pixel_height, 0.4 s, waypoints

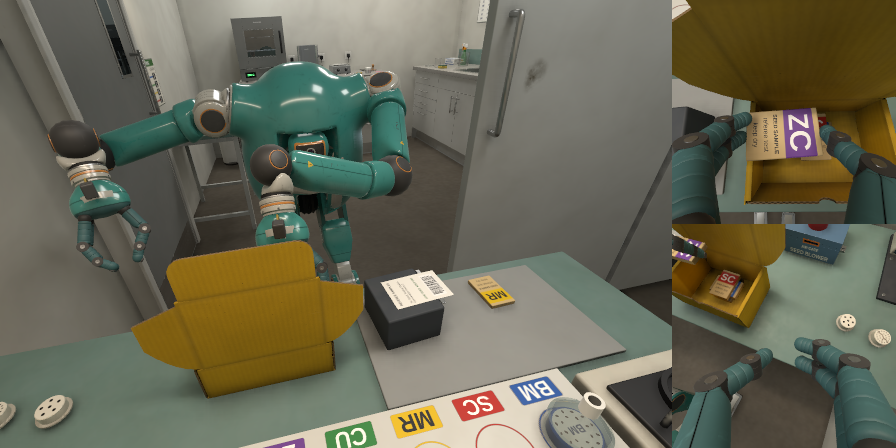R -407 327 465, 33 82 -46, -80 -1 -60, 23, tips 0 -21 145, 12 19 147, -12 19 147. L -93 376 394, 13 82 -56, -99 5 -15, 77, tips 0 48 146, 12 -43 147, -12 -49 146. Base. Camera 504, -3 51 86, 100 5 0

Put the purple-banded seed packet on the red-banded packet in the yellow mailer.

R123258177500500500501t500500500i500500500m500500500 L260307124499504500485t500494500i500500500m500508500 B500500500
